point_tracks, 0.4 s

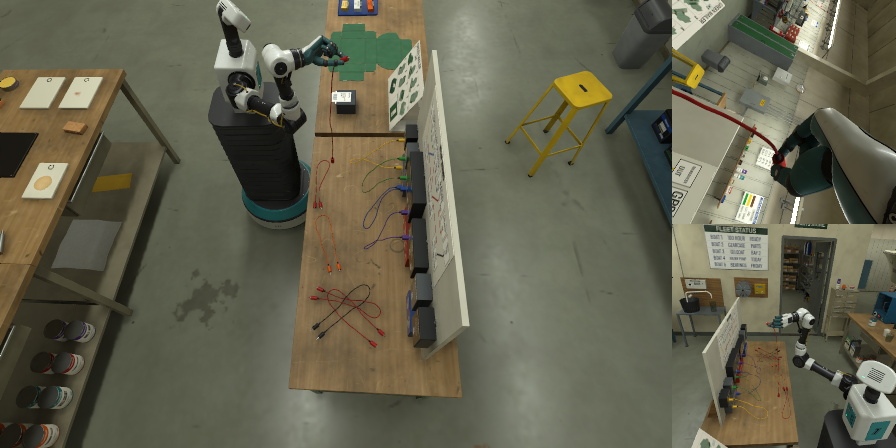R 19 -568 1243, 96 27 1, 25 -90 35, 3, tips 15 35 124, 16 60 125, 7 45 62, -10 43 56, -22 42 51. Base. Camera 1562, -5 -47 -88
0: (307.0, 49.0, 1.242)
1: (339.7, 61.0, 1.239)
2: (341.3, 56.1, 1.247)
3: (0.015, 0.035, 0.124)
4: (0.016, 0.060, 0.125)
5: (0.007, 0.045, 0.062)
6: (-0.010, 0.043, 0.056)
7: (-0.022, 0.042, 0.051)
base: (0.000, 0.000, 0.000)

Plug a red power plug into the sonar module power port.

0: (306.9, 49.1, 1.241)
1: (339.7, 60.8, 1.239)
2: (341.1, 56.5, 1.246)
3: (0.019, 0.067, 0.109)
4: (0.023, 0.027, 0.107)
6: (-0.011, 0.043, 0.056)
base: (-0.009, -0.062, 0.043)
